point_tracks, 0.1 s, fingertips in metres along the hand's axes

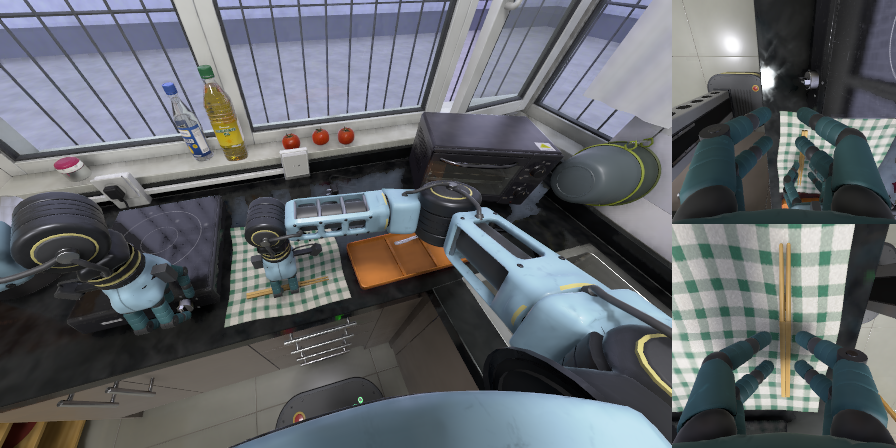R -121 139 552, -1 64 77, 24 75 -62, 24, tips 19 -20 131, 19 20 131, -19 20 131, -19 -20 131. L -294 150 411, 0 64 77, -25 -74 62, 26, tips 19 21 131, 19 -21 131, -19 -21 131, -19 21 131. Base. Head -14 50. Camera 551, 0 -64 -77
0: (276.8, 253.6, 0.460)
1: (284.9, 271.7, 0.566)
2: (286.8, 287.8, 0.539)
3 thumb: (0.019, -0.020, 0.131)
4 index: (0.019, 0.020, 0.131)
5 middle: (-0.019, 0.020, 0.131)
6 ring: (-0.019, -0.020, 0.131)
10: (128.7, 274.2, 0.319)
11: (177.2, 293.1, 0.426)
12: (172.2, 317.3, 0.397)
13 thumb: (0.019, 0.021, 0.131)
14 index: (0.019, -0.021, 0.131)
15 middle: (-0.019, -0.021, 0.131)
16 ring: (-0.019, 0.021, 0.131)
base: (0.000, 0.000, 0.000)
head: (-0.245, 0.872)

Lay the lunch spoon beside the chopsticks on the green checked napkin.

0: (299.2, 239.3, 0.455)
1: (303.1, 260.2, 0.561)
2: (306.1, 276.2, 0.533)
10: (129.1, 274.1, 0.319)
11: (177.3, 293.0, 0.426)
12: (172.3, 317.2, 0.397)
head: (-0.247, 0.873)
